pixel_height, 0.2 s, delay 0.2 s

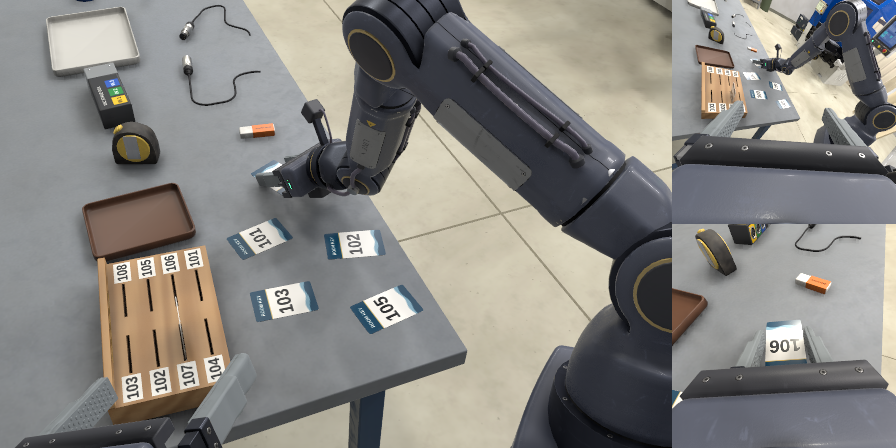R -90 704 880, -62 53 59, 69 0 72, 53. L -116 417 275, 26 33 91, 91 -41 -11, 110. Camera 719, 1 68 73, 100 -1 0

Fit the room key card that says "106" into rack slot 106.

R283169014500486500496 L166386303500500500500
